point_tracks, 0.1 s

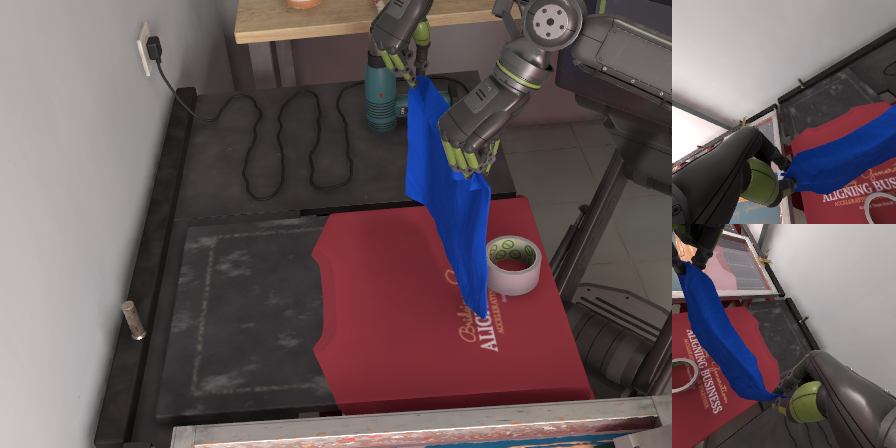R 120 -229 1196, 27 63 73, -80 57 -20, 0, tips 17 37 126, 20 53 126, 6 45 63, -10 43 56, -22 42 51. L 177 -70 1007, 17 72 67, 95 -30 8, 1, tips 16 -32 125, 18 -51 125, 7 -45 63, -10 -43 56, -22 -42 51. Camera 946, -8 -74 -66
0: (396.6, 10.7, 1.108)
1: (417.8, 71.6, 1.198)
2: (407.7, 78.5, 1.194)
3: (0.017, 0.037, 0.126)
4: (0.020, 0.053, 0.126)
5: (0.006, 0.045, 0.063)
6: (-0.010, 0.043, 0.056)
7: (-0.022, 0.042, 0.051)
10: (465.7, 92.5, 0.926)
11: (478.2, 166.9, 1.007)
12: (463.3, 171.6, 1.006)
13: (0.016, -0.032, 0.125)
14: (0.018, -0.051, 0.125)
15: (0.007, -0.045, 0.063)
16: (-0.010, -0.043, 0.056)
17: (-0.022, -0.042, 0.051)

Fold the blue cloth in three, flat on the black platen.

0: (396.6, 10.7, 1.108)
1: (417.7, 71.6, 1.198)
2: (407.7, 78.4, 1.194)
3: (0.017, 0.056, 0.119)
4: (0.019, 0.035, 0.119)
5: (0.006, 0.044, 0.063)
7: (-0.021, 0.041, 0.051)
10: (466.0, 92.5, 0.926)
11: (478.2, 167.0, 1.007)
12: (463.9, 171.6, 1.006)
13: (0.016, -0.049, 0.119)
14: (0.020, -0.034, 0.119)
15: (0.007, -0.045, 0.062)
17: (-0.021, -0.042, 0.050)
